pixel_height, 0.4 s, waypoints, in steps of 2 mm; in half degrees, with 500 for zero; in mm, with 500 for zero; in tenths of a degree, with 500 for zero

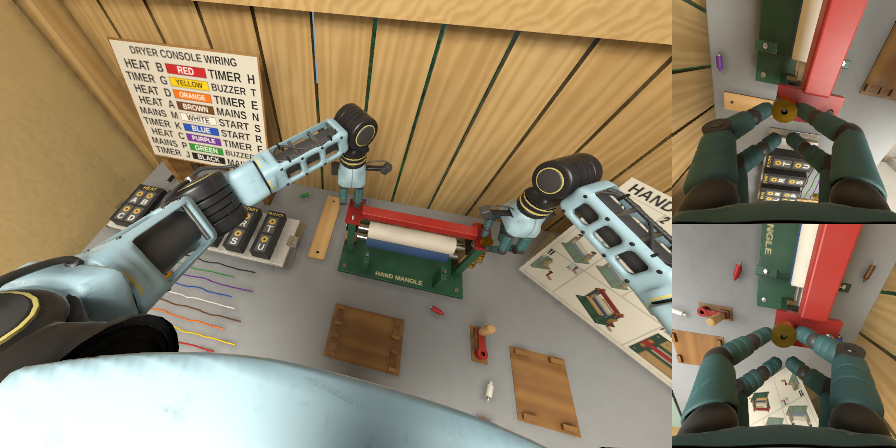R 383 531 297, 0 100 -1, 5 1 100, 21, tips 18 -18 130, 19 18 131, -19 9 128, -19 -10 127. L 38 531 430, 0 100 -1, -5 -1 -100, 21, tips 18 18 130, 19 -19 130, -19 -10 128, -19 10 128. Base. Camera 1549, 0 84 55, 100 0 0

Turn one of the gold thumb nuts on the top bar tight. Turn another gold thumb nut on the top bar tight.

R493246510500617500485t500508498i500487496m500496499r500504499 L353193509500617499485t500492498i500514496m500503500r500496499 B500500500
